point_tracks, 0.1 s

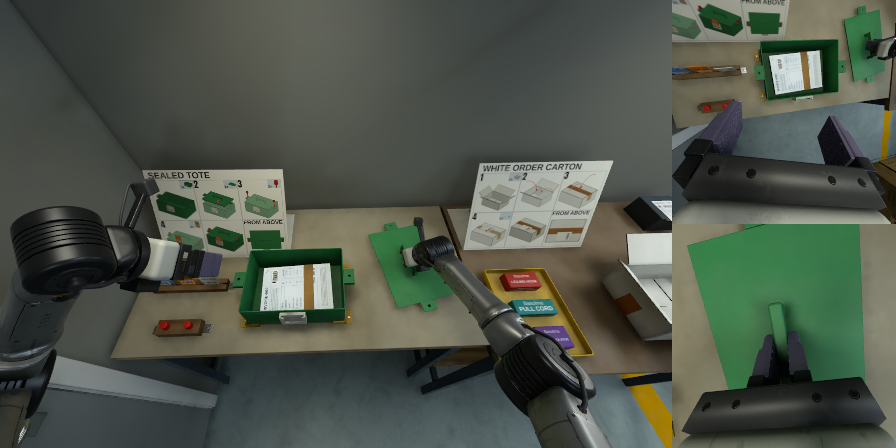R 243 110 858, -11 21 97, 97 -19 15, 14. L -256 62 449, 22 20 96, 96 11 -24, 94. Base. Camera 783, 0 -61 -79
0: (424.7, 252.7, 0.741)
1: (403.7, 257.5, 0.855)
2: (413.2, 255.3, 0.860)
10: (115.8, 253.3, 0.334)
11: (215.1, 264.1, 0.435)
12: (160.4, 254.5, 0.462)
base: (0.000, 0.000, 0.000)

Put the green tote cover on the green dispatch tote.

0: (427.0, 247.2, 0.719)
1: (406.8, 252.6, 0.833)
2: (412.5, 251.2, 0.837)
10: (115.9, 253.2, 0.334)
11: (215.1, 264.0, 0.435)
12: (160.5, 254.4, 0.462)
